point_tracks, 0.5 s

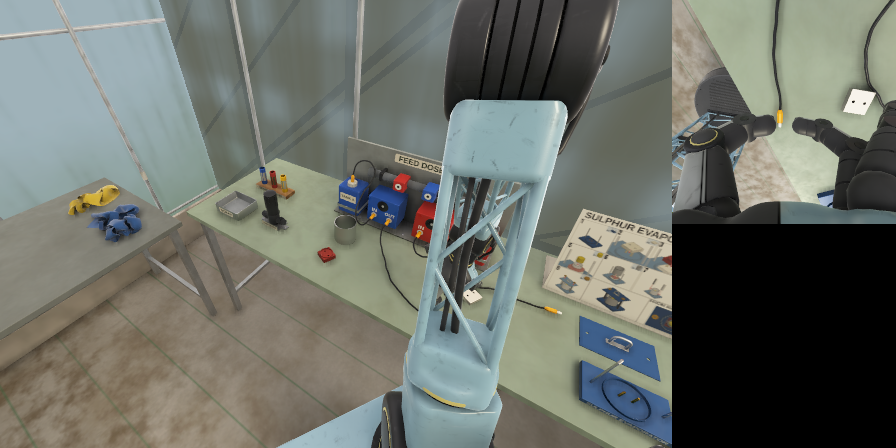R 317 219 861, -1 72 70, 84 -37 39, 19, tips 0 -22 158, 30 125 157, 0 21 160, -30 125 157. Base. Head -23 41. Camera 1704, 0 -76 -65
0: (452.6, 272.4, 0.777)
1: (436.2, 299.4, 0.853)
2: (445.4, 293.2, 0.868)
3: (0.000, -0.022, 0.158)
4: (0.030, 0.125, 0.157)
5: (0.000, 0.021, 0.160)
6: (-0.030, 0.125, 0.157)
base: (0.000, 0.000, 0.000)
head: (-0.403, 0.713)

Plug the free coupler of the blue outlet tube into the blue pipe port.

0: (456.1, 289.2, 0.790)
1: (441.8, 316.3, 0.861)
2: (450.2, 309.2, 0.878)
4: (0.030, 0.125, 0.156)
